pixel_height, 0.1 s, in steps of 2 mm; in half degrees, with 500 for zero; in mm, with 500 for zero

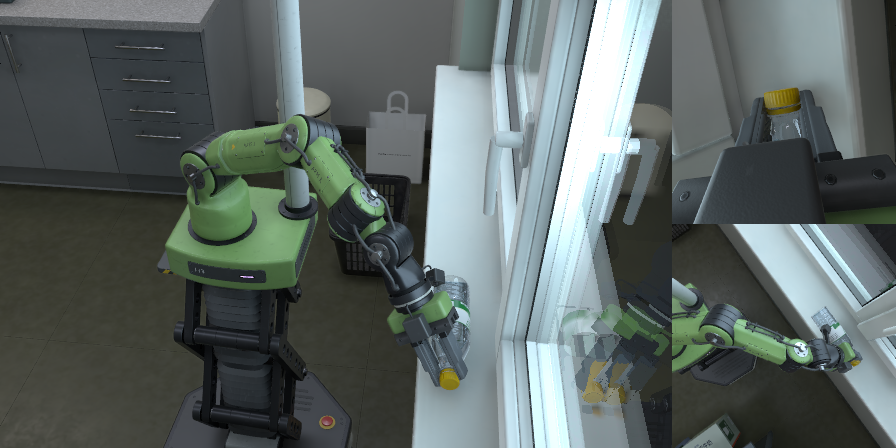R 156 929 754, 42 76 -49, -84 53 11, 30. Camera 2093, -1 64 77, 100 2 0

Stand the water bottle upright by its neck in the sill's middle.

R448369585497500499470
